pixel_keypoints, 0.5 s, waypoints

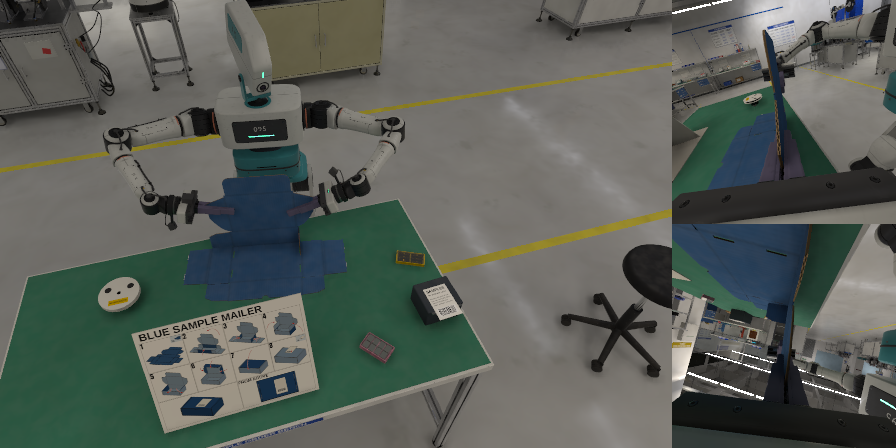R -360 -48 1448, 98 8 18, -9 -65 75, 3. L -157 -44 1474, -93 34 17, -9 -64 76, 3. Base. Camera 1182, -1 -69 -72

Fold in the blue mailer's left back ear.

R358473498392485490394470507 L487467507455483504455487510
